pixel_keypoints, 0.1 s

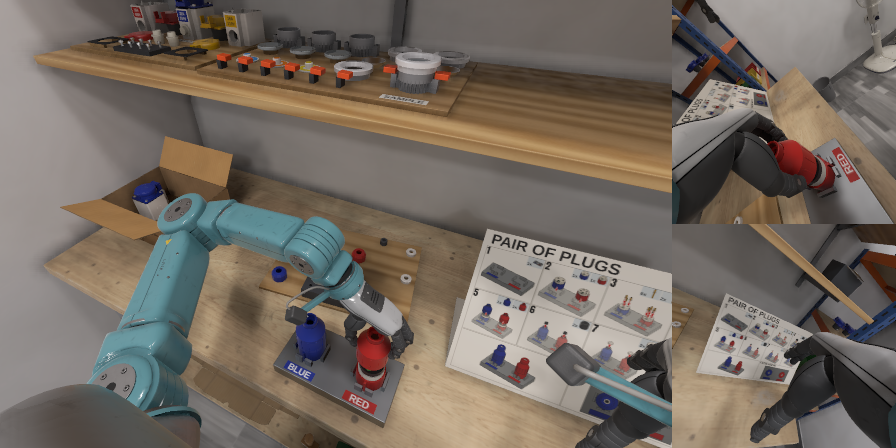R 267 170 303, 1 66 75, 80 -46 39, 96, tips 15 -12 123, 21 106 124, 4 106 125. L 65 210 559, 0 76 65, -96 -18 21, 51, tips 15 -13 124, 20 -79 126, 4 -79 125. Base. Camera 668, 0 -76 -65

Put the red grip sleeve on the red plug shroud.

R880702501 L543621502522676499553689504t502479497i499513499m500508498 B500500500
